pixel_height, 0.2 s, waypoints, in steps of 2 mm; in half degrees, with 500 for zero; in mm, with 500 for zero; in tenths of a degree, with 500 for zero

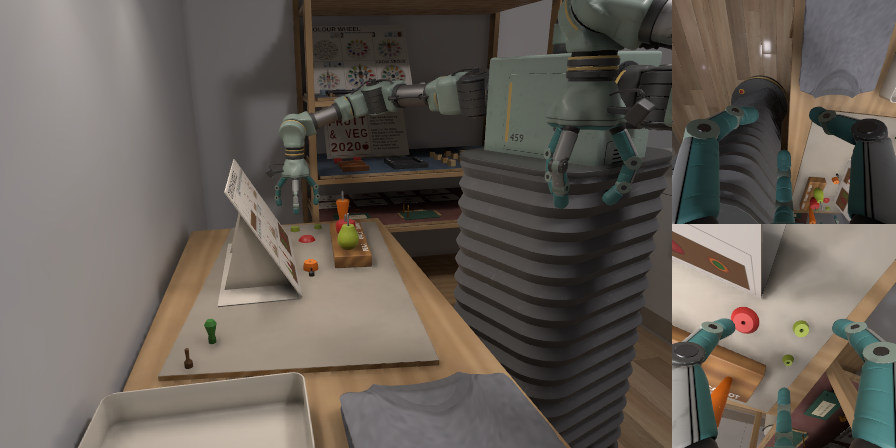R -136 395 1459, -1 100 0, -5 0 100, 120, tips 0 -68 147, 58 34 147, -59 34 147. L 328 165 633, 0 100 0, -77 0 -64, 66, tips 0 41 146, 36 -21 146, -35 -20 146. Base. Camera 1306, -1 30 95, 100 3 0

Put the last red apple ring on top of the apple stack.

R303209453500500500483t500505500i490494500m510494500 L575192571500500500501t500500500i500500500m500500500 B500500500
